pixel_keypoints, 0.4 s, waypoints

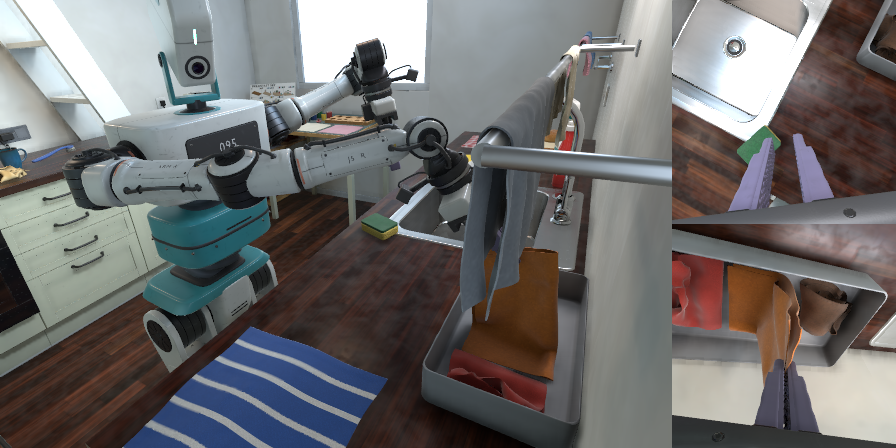R 299 55 670, 63 73 25, 39 -58 71, 3. L 145 -154 984, 27 86 44, 7 44 -90, 25. Base. Camera 1444, -6 -90 -44

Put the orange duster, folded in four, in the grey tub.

R640523545680585563679573556 B500500500
